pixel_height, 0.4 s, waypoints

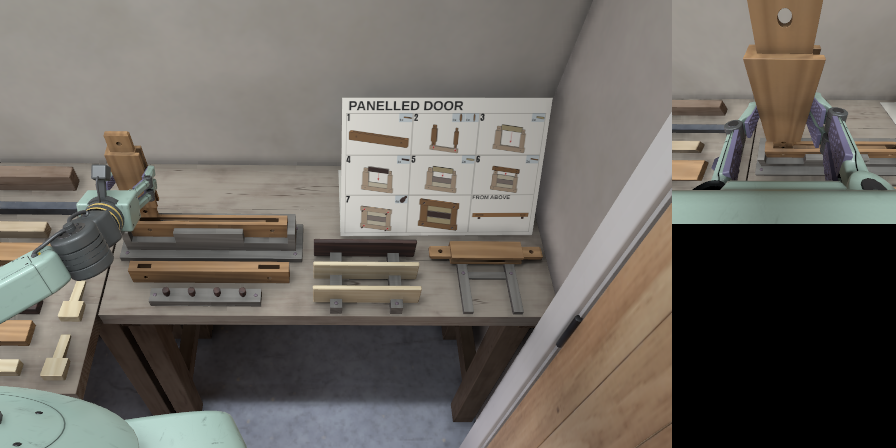R -357 851 719, 0 42 91, 100 -1 0, 59. Base. Camera 1078, 2 81 59, 100 -2 0

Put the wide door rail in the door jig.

R131185212500500500491 B500500500
